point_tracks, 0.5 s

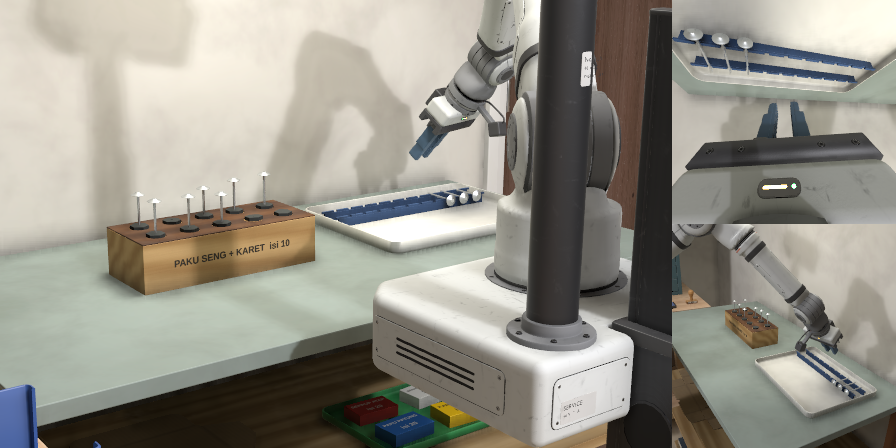R 152 -130 1991, -50 64 58, -62 20 -76, 18. Base. Camera 506, 0 -97 -26
0: (458.5, 101.9, 1.921)
1: (426.4, 148.0, 2.005)
2: (414.4, 151.3, 1.977)
base: (0.000, 0.000, 0.000)

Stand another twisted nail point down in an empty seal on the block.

0: (471.4, 125.1, 1.944)
1: (446.6, 164.2, 2.043)
2: (430.7, 166.7, 2.021)
